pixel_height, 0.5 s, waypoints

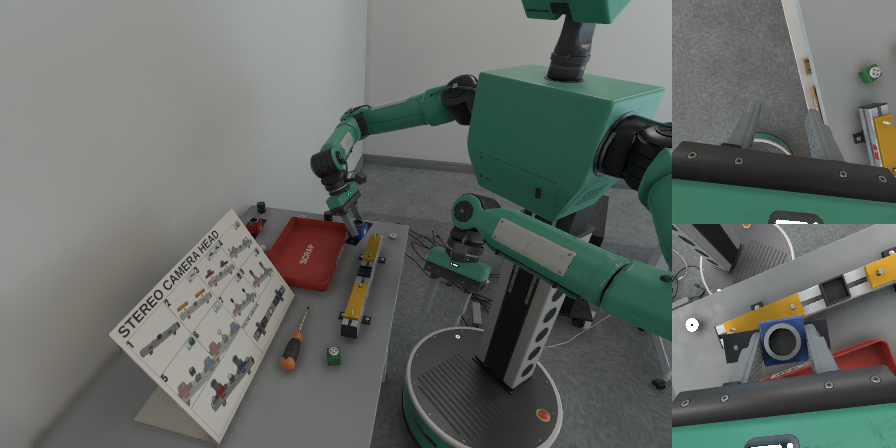R 59 605 932, 42 88 -21, -45 0 -90, 44. L 206 558 545, -27 90 -34, -78 0 62, 50. Base. Camera 744, 0 54 84, 100 1 0

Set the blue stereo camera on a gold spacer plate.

R371233113500476499490 L440312185500500500500
